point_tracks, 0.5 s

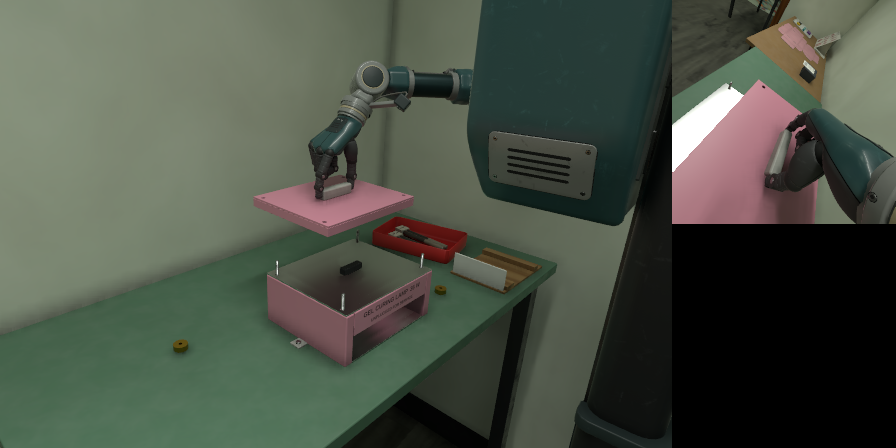R -2 -72 949, -3 93 37, -69 24 -68, 50, tips 15 3 125, 14 91 125, 7 45 63, -10 43 56, -20 38 54. Camera 1322, 3 -93 -36
0: (336.1, 126.1, 0.905)
1: (346.0, 183.5, 0.973)
2: (321.7, 190.3, 0.926)
3: (0.015, 0.003, 0.125)
4: (0.014, 0.091, 0.125)
5: (0.007, 0.045, 0.063)
6: (-0.010, 0.043, 0.056)
7: (-0.020, 0.038, 0.054)

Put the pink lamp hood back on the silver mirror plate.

0: (354.2, 164.3, 0.852)
1: (360.8, 223.3, 0.914)
2: (341.3, 230.5, 0.877)
3: (0.018, 0.048, 0.117)
4: (0.019, 0.047, 0.117)
